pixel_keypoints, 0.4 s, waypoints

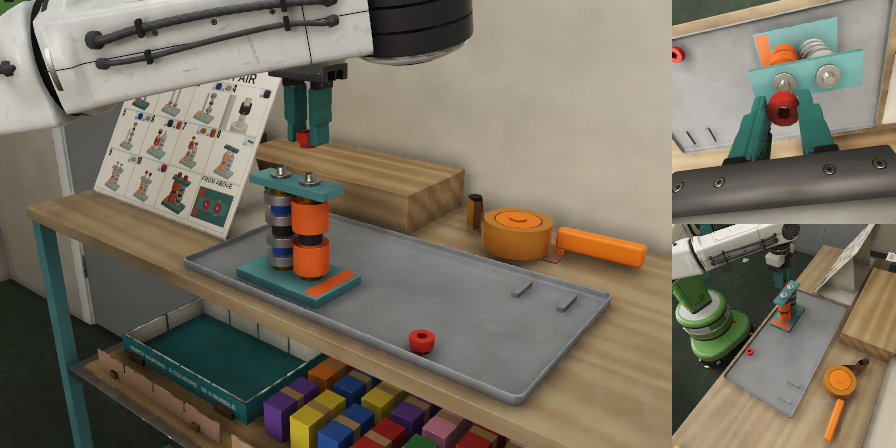R -37 -120 855, 0 93 36, -77 -23 60, 29. Camera 432, 0 -93 -37

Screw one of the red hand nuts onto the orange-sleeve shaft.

R471260514483400517462393510
